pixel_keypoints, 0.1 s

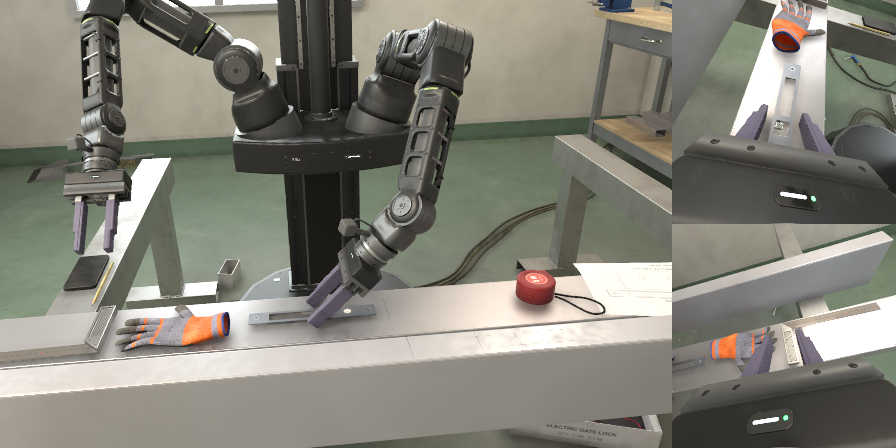R -444 40 1053, 8 92 -38, -100 7 -6, 41. L -39 161 1081, -67 70 26, -10 -43 90, 55. Camera 1253, -3 -90 -44

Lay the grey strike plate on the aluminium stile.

R264444500 L525546493
